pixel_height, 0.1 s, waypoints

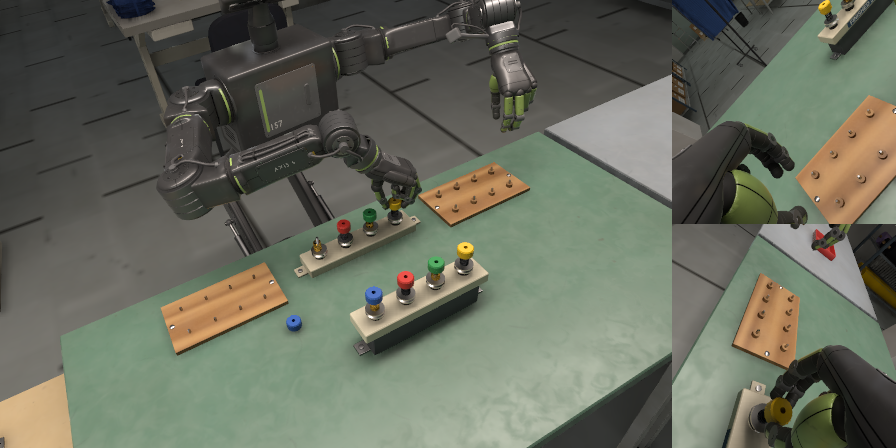R 54 663 788, -1 100 0, 97 1 24, 19, tips 15 29 124, 25 64 125, 6 64 125, -10 40 60, -21 40 54. L 302 593 951, 0 100 0, -21 0 98, 37, tips 16 -21 124, 23 -73 126, 6 -73 125, -10 -40 66, -21 -39 59. Base. Camera 743, -7 67 74, 100 10 0

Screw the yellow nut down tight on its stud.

R394201080500547500486t502519494i497492498m500491496r500501498l500501498 L502119150500501500501t500500500i500499500m499500500r500500500l500500500 B500500500
